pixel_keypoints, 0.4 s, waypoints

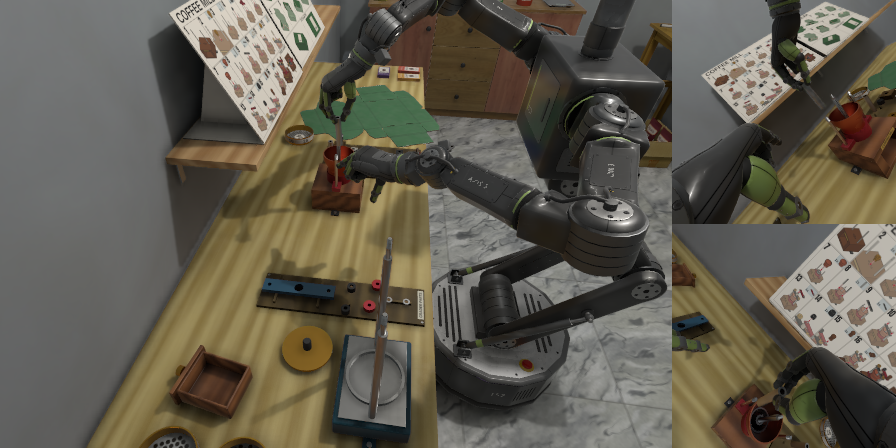R 6 -266 1013, 2 76 65, -99 8 -7, 6, tips 15 36 124, 24 56 126, 6 57 125, -10 43 56, -22 42 51. L 49 -98 932, -39 46 80, 70 71 -6, 65, tips 15 8 124, 15 -101 125, 6 -43 74, -10 -40 66, -21 -39 59. Base. Camera 760, 0 -75 -66

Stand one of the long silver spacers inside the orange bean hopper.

R500282511503353509496354509t502515494i498491497m500493497r500500500l501499501 L545387500534455500506413500t500500500i500500500m500500500r500500500l500500500 B501500500
